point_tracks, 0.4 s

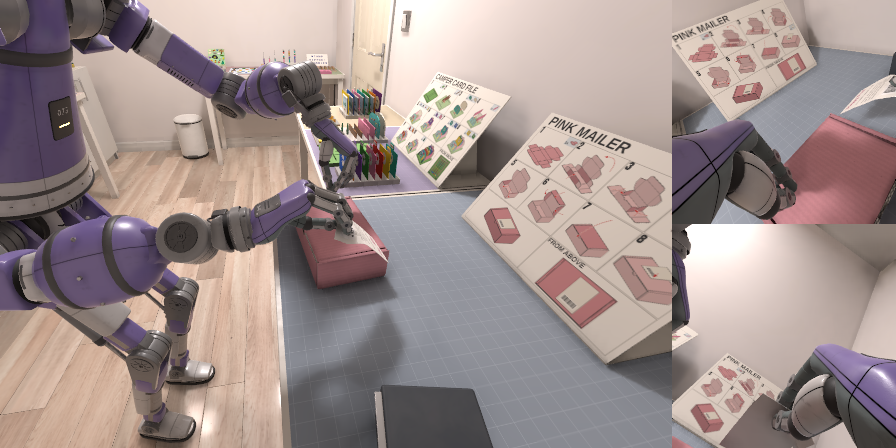R 8 -5 493, 83 32 46, 51 -77 -38, 0, tips 15 42 124, 21 52 126, 4 54 124, -12 48 121. L -6 -84 676, -17 92 34, -98 -20 4, 0, tips 15 -42 123, 21 -51 125, 4 -49 125, -13 -51 122. Base. Camera 1214, 3 -83 -56
0: (270.3, 192.7, 0.438)
1: (336.6, 224.7, 0.497)
2: (343.0, 215.0, 0.489)
3: (0.015, 0.042, 0.124)
4: (0.021, 0.052, 0.126)
5: (0.004, 0.054, 0.124)
6: (-0.012, 0.048, 0.121)
10: (342.1, 128.4, 0.635)
11: (327.6, 183.9, 0.676)
12: (336.5, 185.7, 0.676)
13: (0.015, -0.042, 0.123)
14: (0.021, -0.051, 0.125)
15: (0.004, -0.049, 0.125)
16: (-0.013, -0.051, 0.122)
base: (0.000, 0.000, 0.000)

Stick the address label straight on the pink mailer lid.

0: (277.8, 175.6, 0.504)
1: (334.5, 203.9, 0.569)
2: (339.9, 195.0, 0.562)
3: (0.016, 0.054, 0.120)
4: (0.021, 0.045, 0.123)
5: (0.004, 0.052, 0.124)
10: (342.0, 128.5, 0.635)
11: (327.6, 183.9, 0.676)
12: (336.5, 185.7, 0.676)
13: (0.015, -0.045, 0.122)
14: (0.021, -0.048, 0.124)
